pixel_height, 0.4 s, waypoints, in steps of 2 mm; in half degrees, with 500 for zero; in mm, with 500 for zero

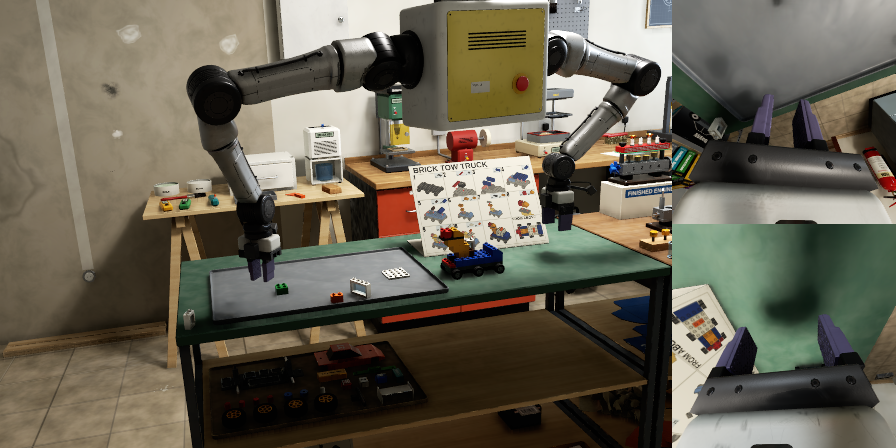R 634 514 1786, 0 100 0, 22 0 -97, 76. L -217 518 1475, 0 100 0, 91 0 -42, 27. Camera 1436, -1 26 97, 100 6 0

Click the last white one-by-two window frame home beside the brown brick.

R555222461500500500500 L197294448500473500500
